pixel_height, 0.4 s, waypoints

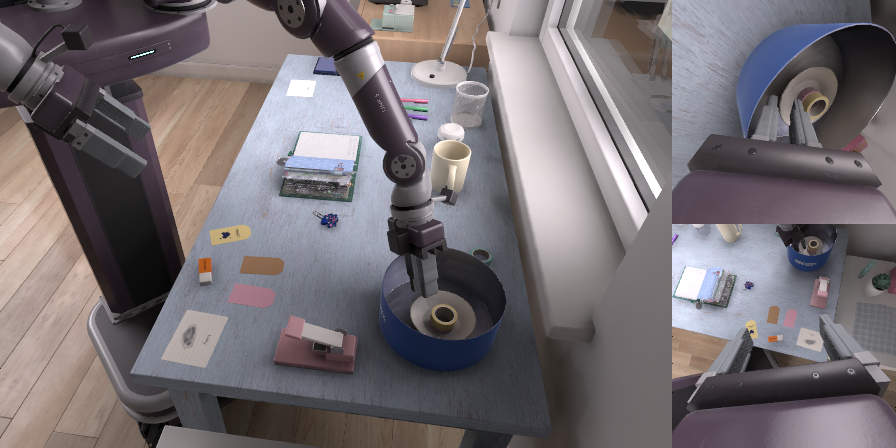R -270 390 590, 67 73 10, 23 -8 -97, 94. L 158 658 576, 20 91 -35, 44 -41 -80, 20. Camera 706, 1 67 74, 100 -1 0

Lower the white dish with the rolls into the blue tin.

R135145315500500500500 L423247124489501495503
